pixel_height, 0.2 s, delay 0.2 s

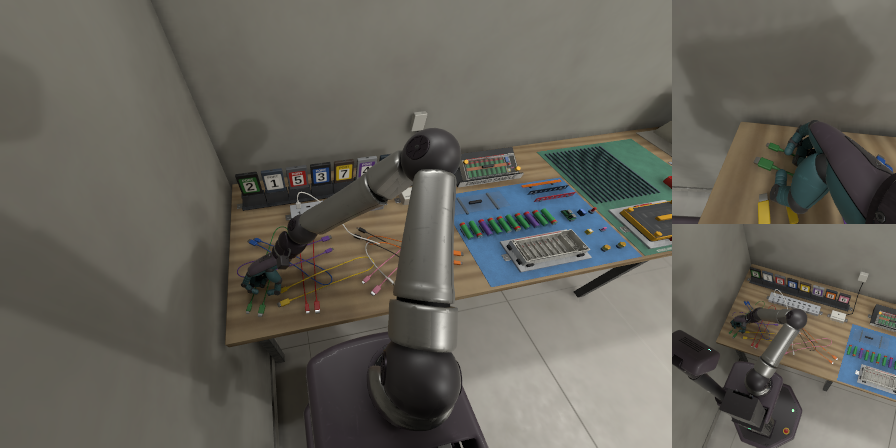R -204 724 305, -3 88 -47, -100 0 8, 12, tips 17 27 106, 17 66 107, 6 43 74, -10 40 66, -21 39 60. Base. Camera 762, 0 79 61, 100 0 0

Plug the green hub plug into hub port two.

R261301029502503500501t500500500i500500500m500500499r500500500l500500500 B500500500
